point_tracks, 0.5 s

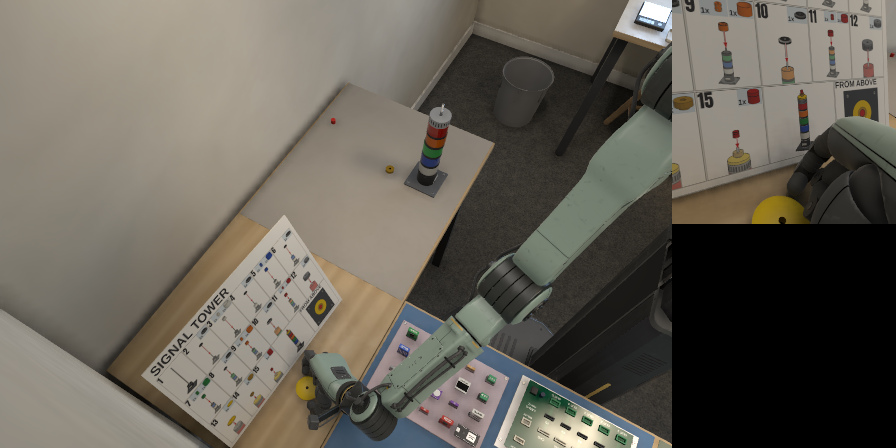R -64 374 1147, -40 55 73, -19 -83 52, 36, tips 20 18 136, 20 94 138, 8 52 89, -13 48 80. Base. Camera 1178, -1 -52 -85
0: (327.4, 369.2, 1.059)
1: (308.8, 399.5, 1.133)
2: (304.8, 374.7, 1.162)
3: (0.020, 0.018, 0.136)
4: (0.020, 0.094, 0.138)
5: (0.008, 0.052, 0.089)
6: (-0.013, 0.048, 0.080)
base: (0.000, 0.000, 0.000)

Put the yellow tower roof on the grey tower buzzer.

0: (326.6, 370.0, 1.061)
1: (307.8, 398.6, 1.136)
2: (304.4, 377.0, 1.161)
3: (0.022, 0.023, 0.129)
4: (0.022, 0.089, 0.131)
6: (-0.013, 0.049, 0.079)
